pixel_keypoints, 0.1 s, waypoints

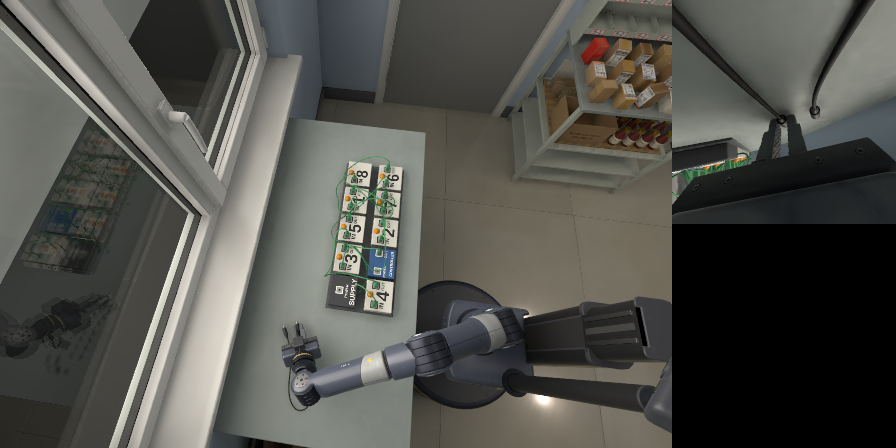R -124 344 1091, -21 -44 88, -96 25 -10, 12. Base. Camera 1935, -1 -38 -93

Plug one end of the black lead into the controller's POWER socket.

R466697489464653490458655491 B500501500
